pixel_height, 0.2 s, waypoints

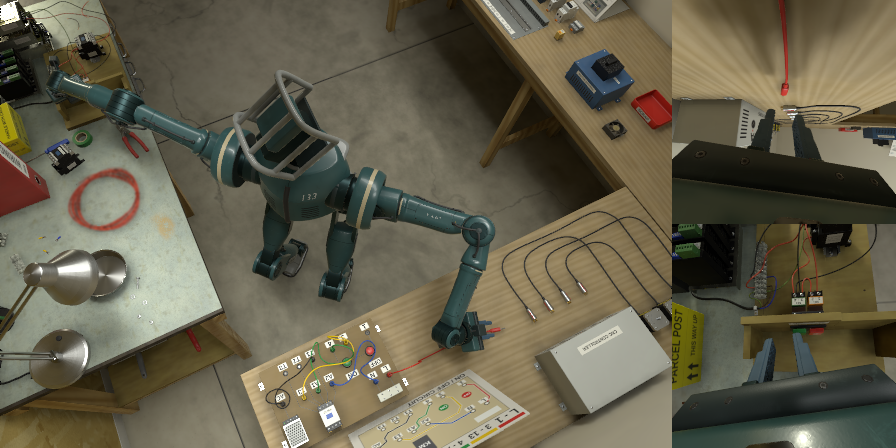R -893 1341 1060, -33 83 46, 81 0 59, 26. L 480 1464 282, 78 60 19, -13 -13 98, 26. Base. Camera 1532, 1 92 40, 100 -1 0

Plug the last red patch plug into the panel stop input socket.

R071093191500500500500 L491329036487485493500 B500500500
